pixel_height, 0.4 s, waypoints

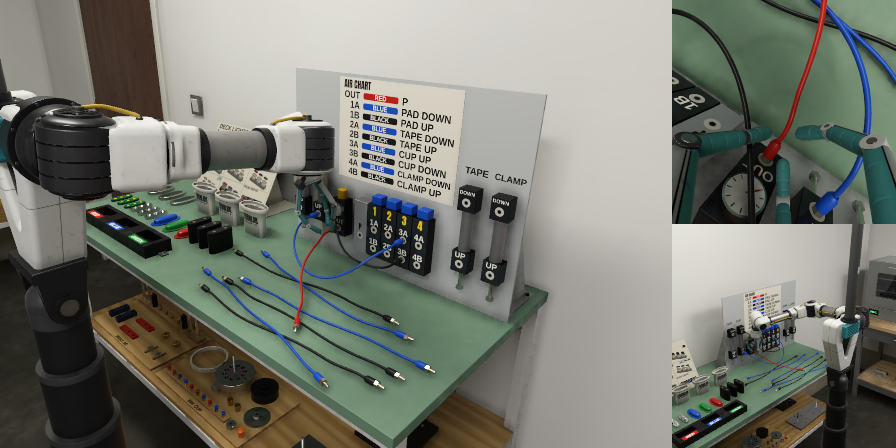R -22 550 1298, 29 95 7, -72 17 67, 33, tips 0 -22 199, 18 11 199, -23 12 200. Base. Camera 668, 1 38 92, 100 -1 0

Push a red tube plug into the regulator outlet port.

R311215164503527498477t500506499i492495498m512495497 B500500500
